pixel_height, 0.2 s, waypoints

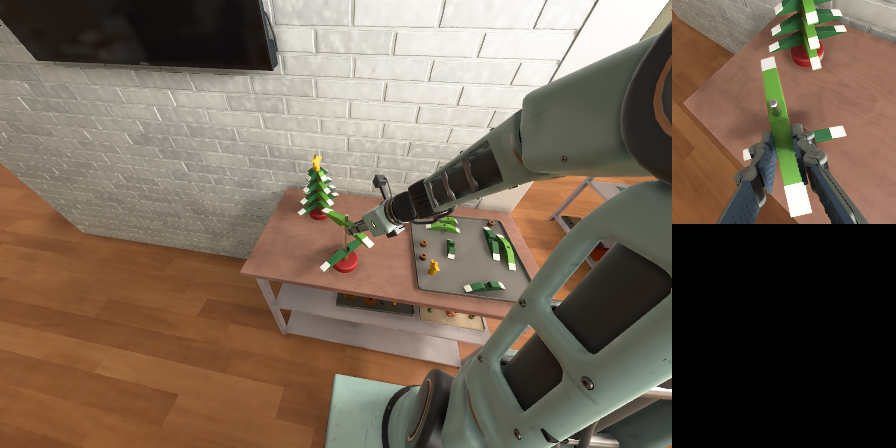R 56 476 457, -42 78 47, 74 0 67, 20. Base. Camera 687, 0 71 71, 100 0 0

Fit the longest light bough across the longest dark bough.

R353235177500500500480 B500500500
